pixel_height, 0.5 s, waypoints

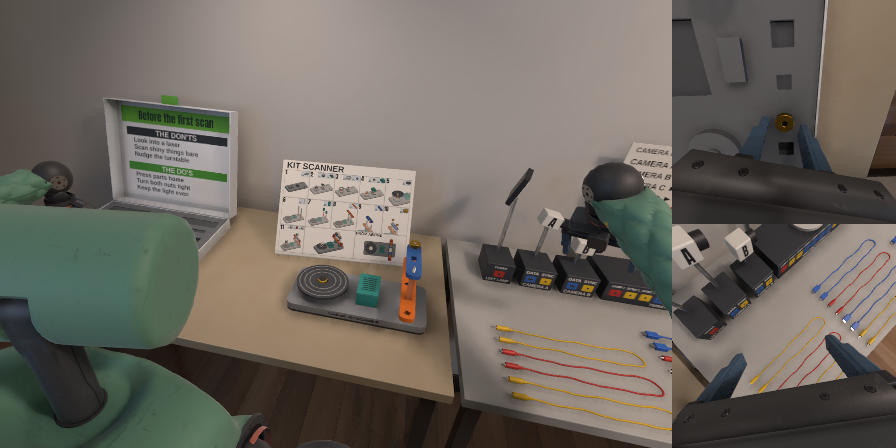R 594 423 646, 41 88 24, 71 -14 -69, 110. L -707 617 868, 0 100 0, -45 0 -89, 41. Base. Camera 679, 3 50 86, 100 -6 0

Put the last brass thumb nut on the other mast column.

R597255255 L078250044 B500500500
